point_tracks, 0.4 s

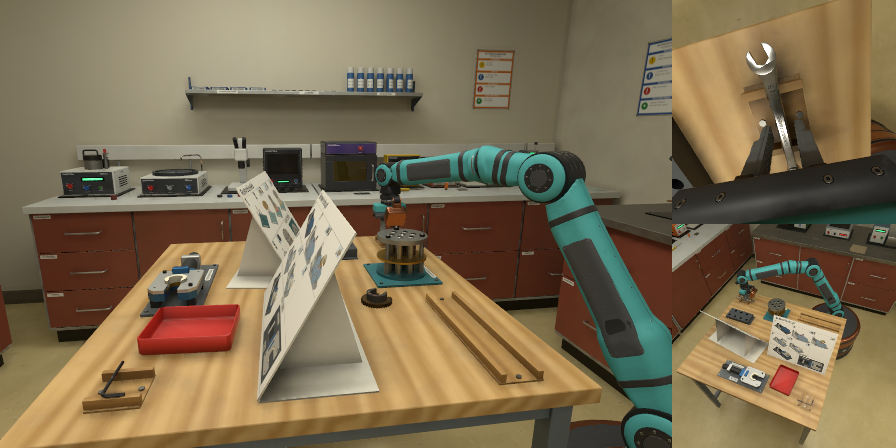R 190 45 1463, 0 97 23, 99 -3 13, 28. Base. Camera 1262, 0 -97 -23
0: (388.6, 202.7, 1.435)
1: (381.0, 235.6, 1.459)
2: (394.1, 235.2, 1.466)
base: (0.000, 0.000, 0.000)

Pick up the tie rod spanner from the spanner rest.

0: (388.7, 200.5, 1.433)
1: (385.0, 233.4, 1.459)
2: (390.4, 233.2, 1.462)
